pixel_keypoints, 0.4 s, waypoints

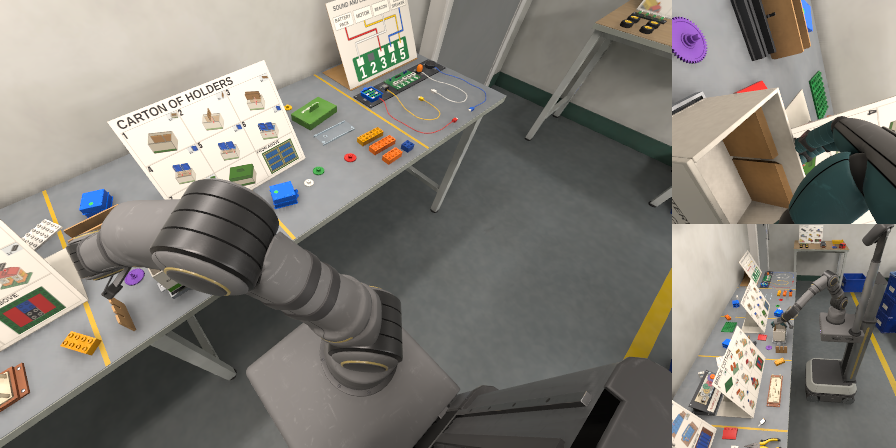R -362 49 659, 40 29 87, -65 -59 49, 81, tips 14 -13 102, 17 87 105, 4 81 105. Base. Head -40 55. Camera 1467, 0 -58 -82

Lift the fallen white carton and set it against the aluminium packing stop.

R290515518350554520335518511t497511502i500487503m500490500
